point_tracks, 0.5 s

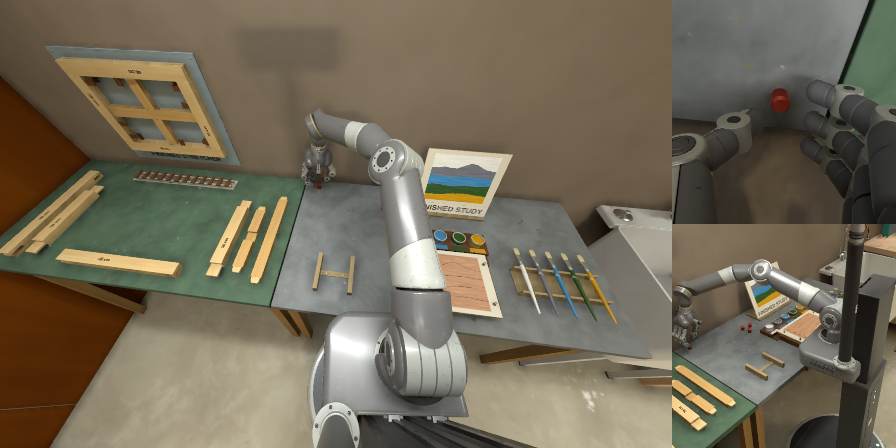R -81 -209 1026, -7 50 86, -100 -5 -6, 35, tips 0 -30 175, 30 28 178, 0 29 178, -30 29 178. Base. Camera 777, 0 -58 -81
0: (317.5, 157.7, 0.922)
1: (323.4, 177.8, 1.027)
2: (311.3, 177.1, 1.024)
3: (0.000, -0.030, 0.175)
4: (0.030, 0.028, 0.178)
5: (0.000, 0.029, 0.178)
6: (-0.030, 0.029, 0.178)
base: (0.000, 0.000, 0.000)

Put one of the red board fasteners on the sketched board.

0: (317.7, 159.2, 0.927)
1: (323.3, 178.7, 1.034)
2: (311.5, 178.1, 1.030)
3: (0.000, -0.028, 0.175)
4: (0.030, 0.027, 0.178)
5: (0.000, 0.027, 0.177)
6: (-0.030, 0.027, 0.178)
